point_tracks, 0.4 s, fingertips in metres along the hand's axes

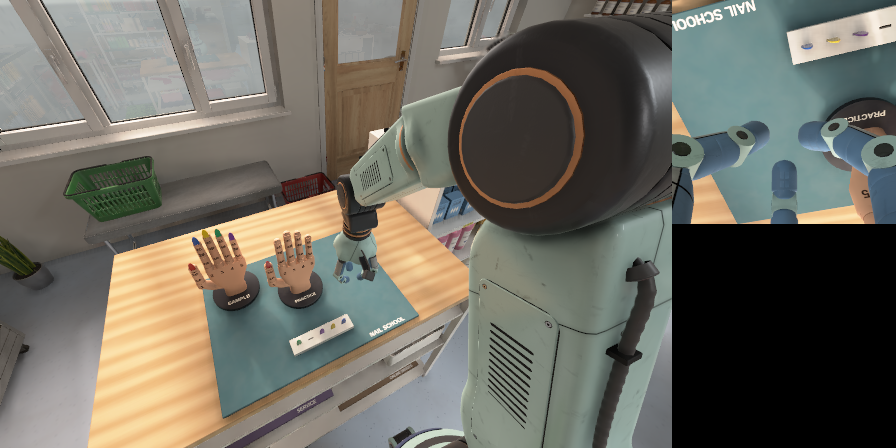R 40 122 661, -2 72 70, -96 -21 19, 24, tips 0 -20 147, 17 10 146, -17 10 147. Base. Camera 712, 0 -73 -68
0: (354.6, 239.6, 0.577)
1: (359.7, 274.4, 0.657)
2: (342.5, 270.1, 0.665)
3 thumb: (0.000, -0.020, 0.147)
4 index: (0.017, 0.010, 0.146)
5 middle: (-0.017, 0.010, 0.147)
base: (0.000, 0.000, 0.000)

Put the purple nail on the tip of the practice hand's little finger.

0: (336.9, 273.0, 0.581)
1: (344.8, 299.9, 0.667)
2: (328.0, 304.8, 0.657)
4 index: (0.016, 0.010, 0.147)
5 middle: (-0.017, 0.010, 0.146)
